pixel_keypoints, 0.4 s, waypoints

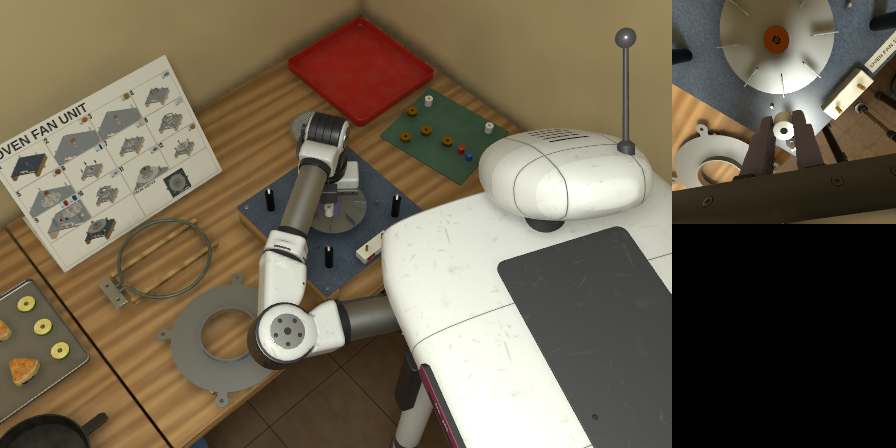R -14 -31 1391, 1 56 83, 100 -2 1, 19. Base. Camera 1311, 0 -56 -83

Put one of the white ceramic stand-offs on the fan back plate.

R479464535476516533486516533 B500500500
